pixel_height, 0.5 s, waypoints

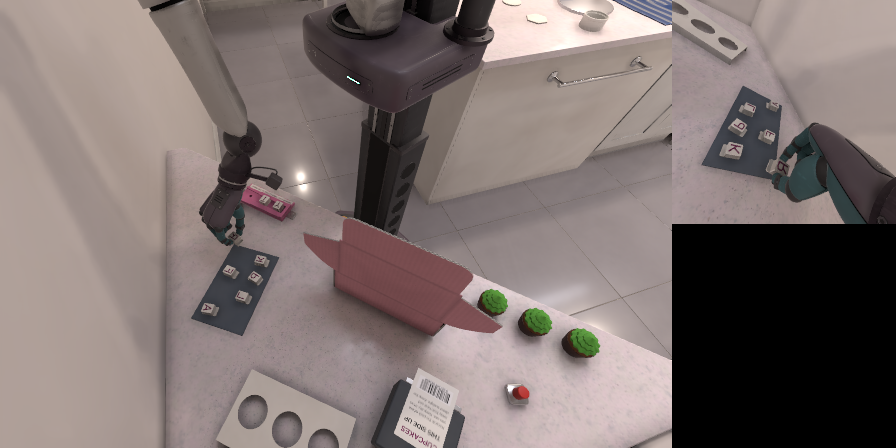R -238 633 397, 0 100 0, -56 -1 -83, 6, tips 15 32 124, 15 62 126, 6 44 65, -10 41 58, -21 40 52. Base. Camera 693, 1 82 57, 100 -1 0

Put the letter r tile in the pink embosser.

R231216073501547500494t500509497i501492498m500500497r499502498l500502498 B499500500
